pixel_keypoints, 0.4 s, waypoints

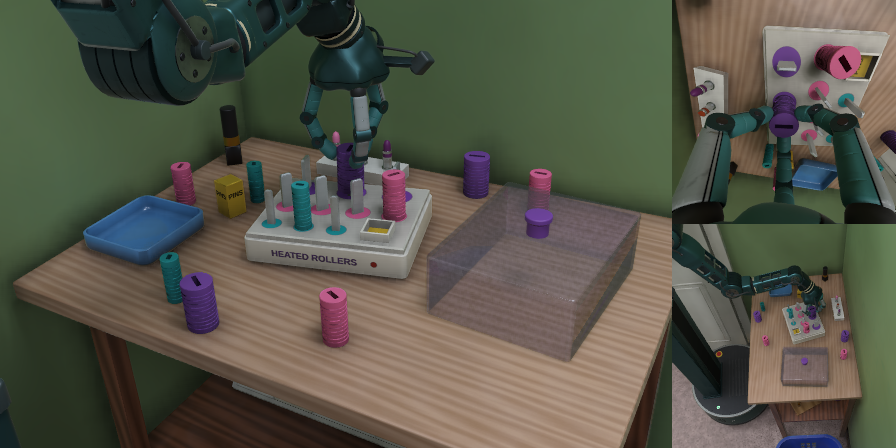R 19 -96 997, 4 86 50, -70 38 -60, 31, tips 0 -23 152, 20 12 153, -21 12 152. Camera 1309, -5 -87 -49

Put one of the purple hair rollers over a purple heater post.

R511261503523387499504401508t500507498i491495497m508493496
